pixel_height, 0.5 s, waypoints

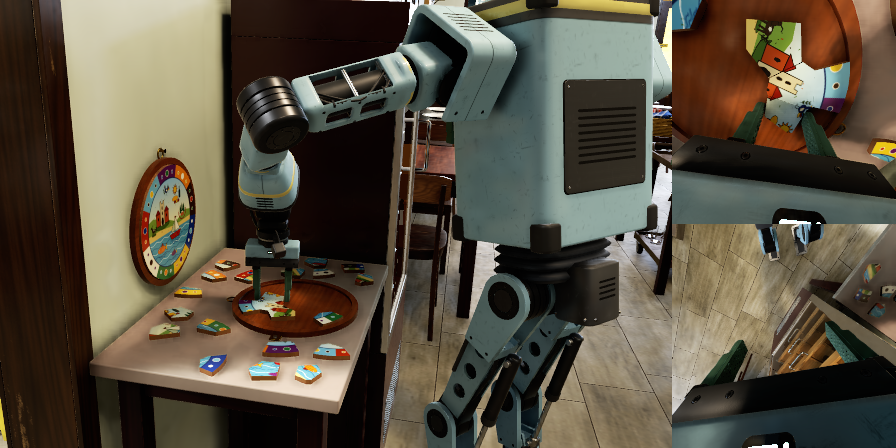R 344 239 1544, 0 100 0, -85 0 -53, 110. L -119 547 1225, -1 100 0, -100 -1 0, 53. Base. Camera 569, 1 30 95, 100 -4 0

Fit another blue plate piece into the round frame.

L268280048500526500519
